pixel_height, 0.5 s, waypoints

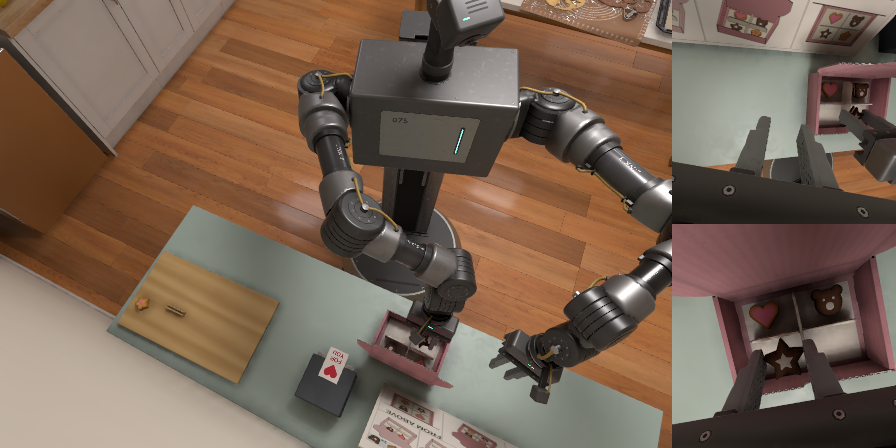R 144 1102 202, -14 95 -28, -89 0 45, 38. L 297 997 120, -35 93 -10, -77 -22 60, 28. Base. Camera 1181, -6 90 43, 100 7 0

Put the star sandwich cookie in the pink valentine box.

R429342073499500500496 L501368183 B500500500
